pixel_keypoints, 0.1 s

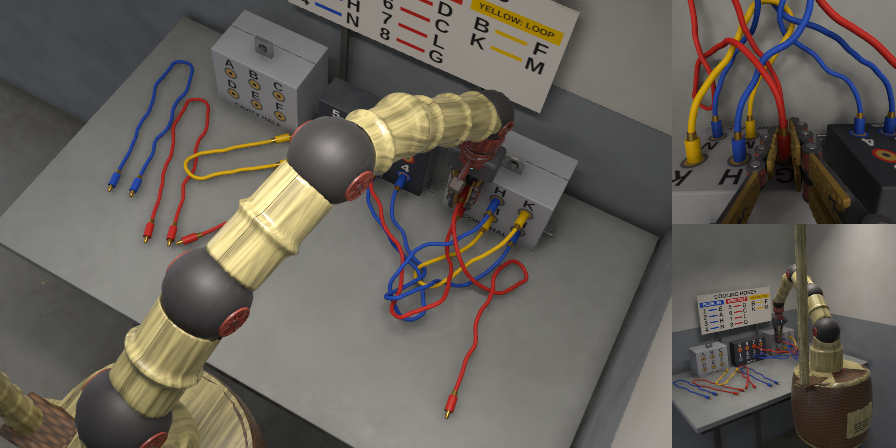R 246 -52 1562, -1 46 89, -88 -43 21, 15. Base. Camera 1450, 2 -50 -87

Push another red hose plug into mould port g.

R637407502632456504623450502 B500500500
